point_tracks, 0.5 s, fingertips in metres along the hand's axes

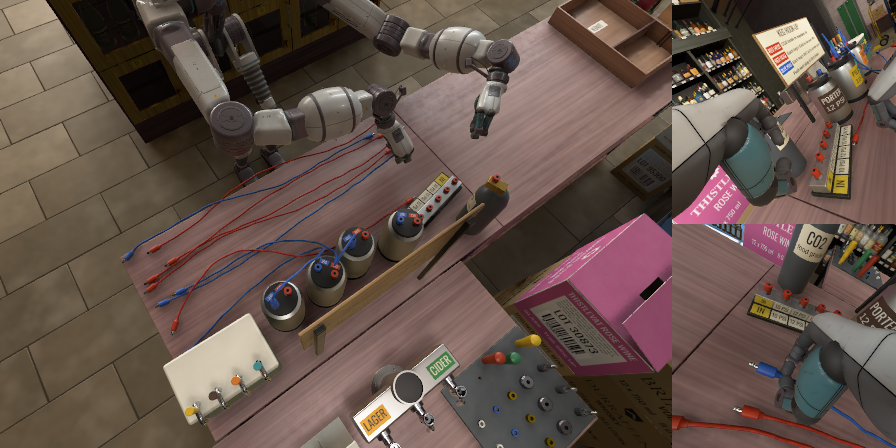R 213 -246 1343, -1 22 97, 58 80 -18, 0, tips 24 47 133, 28 65 136, 9 56 79. L 447 -288 1231, -15 77 62, 20 -59 78, 10, tips 24 -36 133, 26 -80 135, 8 -54 93. Base. Camera 1184, 4 -40 -91
0: (401.1, 138.9, 1.226)
1: (393.3, 151.6, 1.345)
2: (396.7, 155.9, 1.342)
3 thumb: (0.024, 0.047, 0.133)
4 index: (0.028, 0.065, 0.136)
5 middle: (0.009, 0.056, 0.079)
10: (487.1, 98.8, 1.157)
11: (471.9, 132.8, 1.243)
12: (472.8, 136.6, 1.219)
13 thumb: (0.024, -0.036, 0.133)
14 index: (0.026, -0.080, 0.135)
15 middle: (0.008, -0.054, 0.093)
base: (0.000, 0.000, 0.000)

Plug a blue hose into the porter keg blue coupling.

0: (401.3, 137.3, 1.218)
1: (393.5, 150.6, 1.337)
2: (397.0, 155.0, 1.333)
3 thumb: (0.025, 0.056, 0.128)
4 index: (0.030, 0.056, 0.130)
5 middle: (0.009, 0.055, 0.079)
10: (487.1, 98.9, 1.157)
11: (471.9, 132.9, 1.243)
12: (472.8, 136.7, 1.219)
13 thumb: (0.024, -0.037, 0.133)
